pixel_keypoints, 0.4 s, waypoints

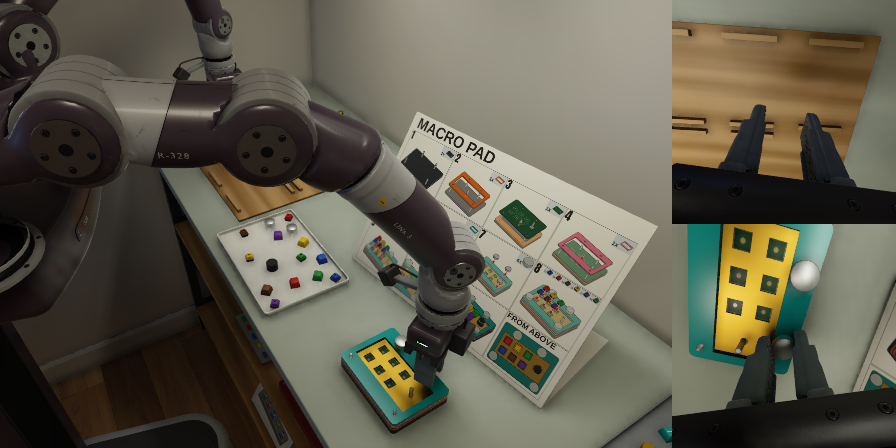R 136 212 753, -1 78 62, 56 -51 65, 21. L -252 -240 1200, 0 78 62, -41 -57 72, 36. Base. Camera 683, -1 -78 -63

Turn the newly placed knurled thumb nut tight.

R601631501579714518602713484 L384271500 B500500500
